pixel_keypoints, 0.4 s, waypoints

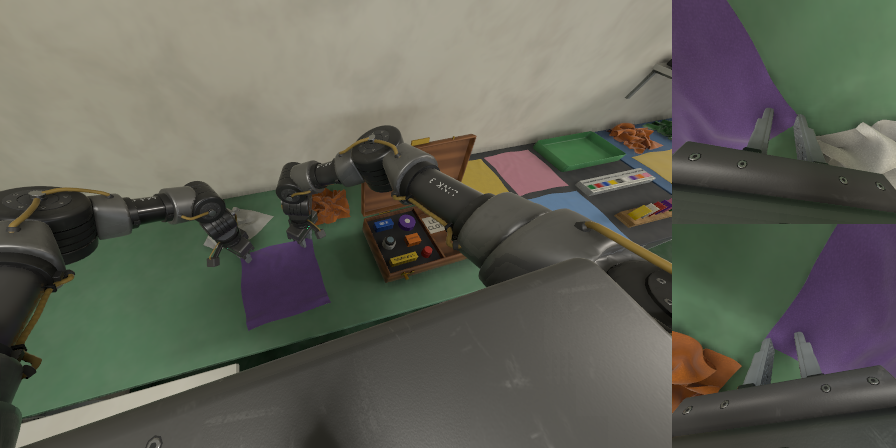R -108 58 804, 0 56 83, -48 72 -49, 28. L -314 112 766, -1 56 83, -88 -40 27, 28. Base. Camera 709, 0 -57 -83

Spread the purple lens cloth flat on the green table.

R465491510 L395517511404541508412548511 B500500500
